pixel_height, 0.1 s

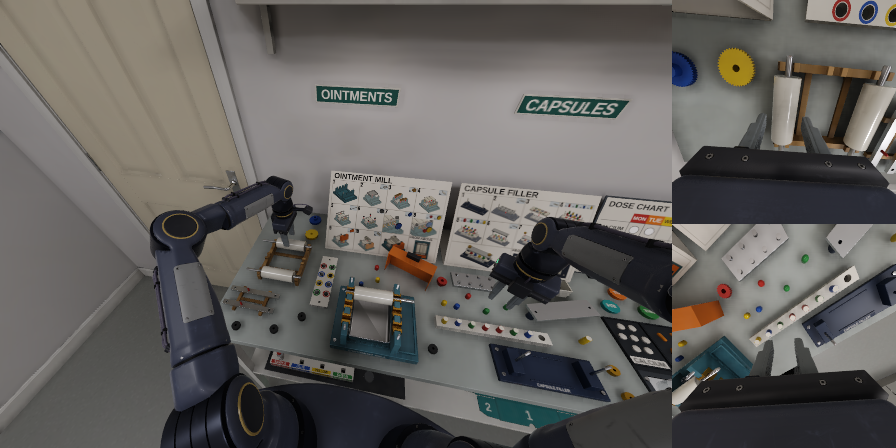R 413 533 286, 0 100 0, 76 0 -65, 30. L -177 640 592, 0 100 0, -19 0 -98, 50. Base. Camera 707, 0 69 72, 100 0 0

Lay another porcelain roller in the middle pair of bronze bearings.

R501298174 L289239052500502500500 B500500500
